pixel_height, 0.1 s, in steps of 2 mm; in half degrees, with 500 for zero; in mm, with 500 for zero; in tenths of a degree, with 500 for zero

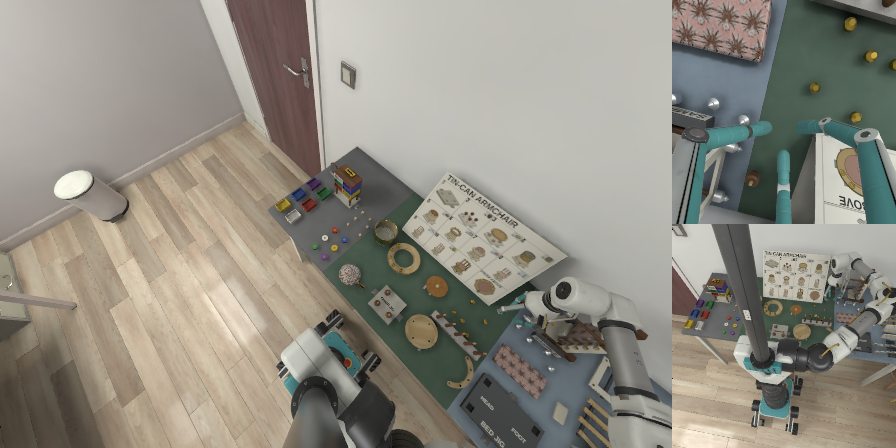R 615 916 103, 3 100 -3, -46 4 89, 34, tips 0 -24 200, 20 11 199, -21 12 200. Base. Camera 1778, -1 89 45, 100 1 0

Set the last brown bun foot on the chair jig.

R512306430500498498501i499500500m500500500 B500500500
